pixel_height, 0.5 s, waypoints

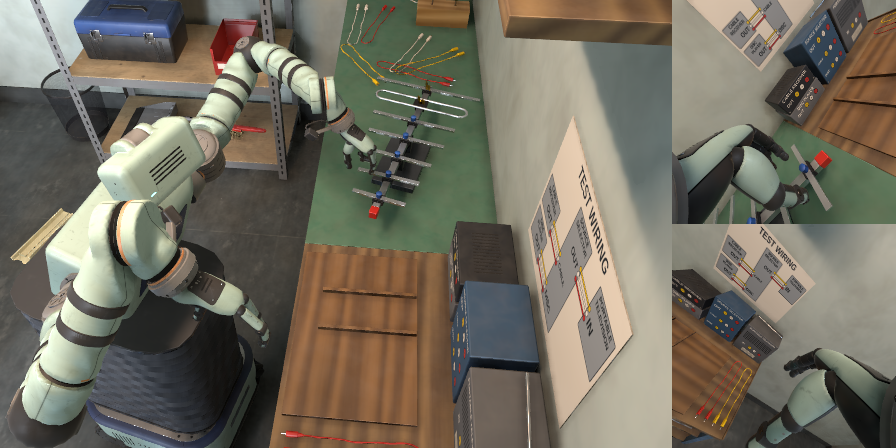R -148 680 404, 0 100 0, 95 0 -31, 81, tips 13 -10 103, 18 89 104, 3 90 105. L 54 938 985, 0 100 0, -94 0 35, 26, tips 12 -12 105, 13 -66 107, 5 -36 62. Base. Camera 1134, 0 76 65, 100 1 0

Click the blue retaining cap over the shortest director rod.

R230324454t500500500i500500500 L360148257500500501507t500504499i500495499m500500500 B500500500
